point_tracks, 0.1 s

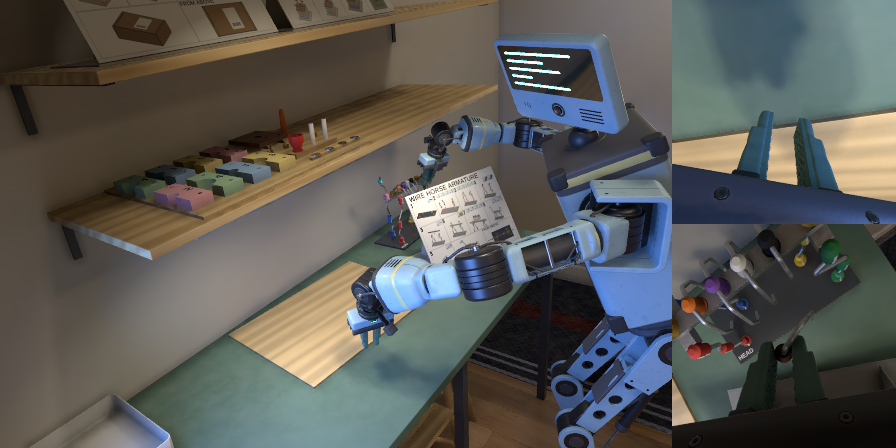R 349 -166 1975, -16 76 63, 87 -20 46, 15. L 92 313 1362, 5 78 63, -94 24 -23, 20. Base. Camera 916, -12 -91 -40
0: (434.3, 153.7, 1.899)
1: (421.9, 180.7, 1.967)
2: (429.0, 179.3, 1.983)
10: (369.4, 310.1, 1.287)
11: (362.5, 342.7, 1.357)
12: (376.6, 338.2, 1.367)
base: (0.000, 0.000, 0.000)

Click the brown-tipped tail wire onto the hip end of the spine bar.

0: (435.0, 150.4, 1.933)
1: (426.3, 175.5, 2.014)
2: (430.7, 174.6, 2.020)
10: (369.3, 310.1, 1.287)
11: (362.5, 342.7, 1.357)
12: (376.5, 338.2, 1.367)
